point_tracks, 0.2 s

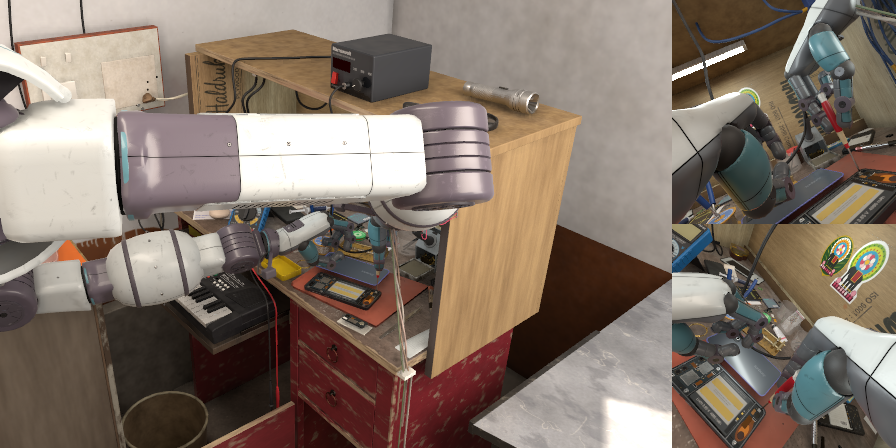R 94 73 1423, -6 84 54, 20 -52 83, 0, tips 22 44 153, 25 70 155, 9 56 79. L 22 64 1495, 69 46 56, -56 83 0, 0, tips 24 -45 133, 27 -72 135, 9 -54 93. Base. Camera 1592, 3 -88 -47
0: (384.9, 209.0, 1.359)
1: (378.9, 260.0, 1.415)
2: (380.3, 254.8, 1.432)
3: (0.022, 0.044, 0.153)
4: (0.025, 0.070, 0.155)
5: (0.009, 0.056, 0.079)
10: (306.4, 226.9, 1.428)
11: (342.3, 255.4, 1.495)
12: (347.3, 248.0, 1.495)
13: (0.024, -0.045, 0.133)
14: (0.027, -0.072, 0.135)
15: (0.009, -0.054, 0.093)
base: (0.000, 0.000, 0.000)

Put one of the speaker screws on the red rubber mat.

0: (384.7, 208.4, 1.355)
1: (378.5, 259.2, 1.412)
2: (379.9, 253.8, 1.429)
3: (0.024, 0.055, 0.150)
4: (0.027, 0.057, 0.151)
10: (306.5, 227.0, 1.428)
11: (342.4, 255.5, 1.495)
12: (347.4, 248.1, 1.496)
14: (0.027, -0.072, 0.136)
15: (0.008, -0.054, 0.092)
